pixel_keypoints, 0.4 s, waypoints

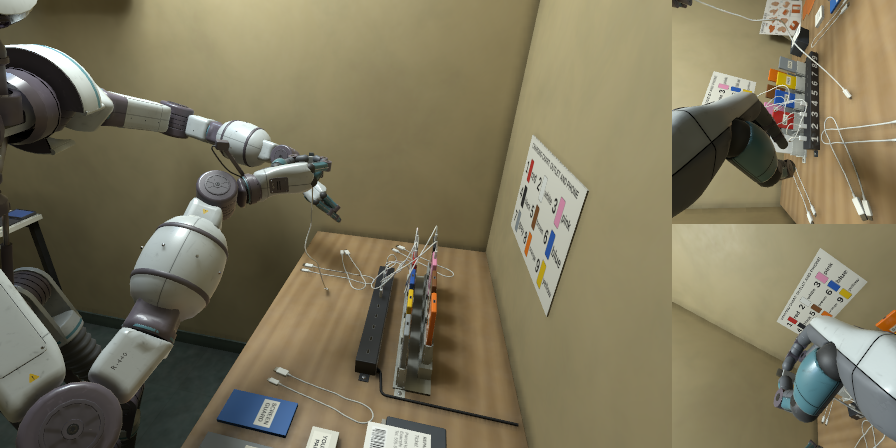R -55 -154 923, 37 -45 81, 93 18 -32, 2, tips 24 42 133, 27 73 135, 9 56 78. L -4 -28 1272, 63 66 42, -33 -26 91, 10, tips 22 -36 153, 24 -79 154, 9 -54 93. Base. Camera 718, 2 -90 -44

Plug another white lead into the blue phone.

R452404481473380482479380484t501506498i501493497m500500500 L453469461477512437476515442t500500500i500500500m500500499 B500500500
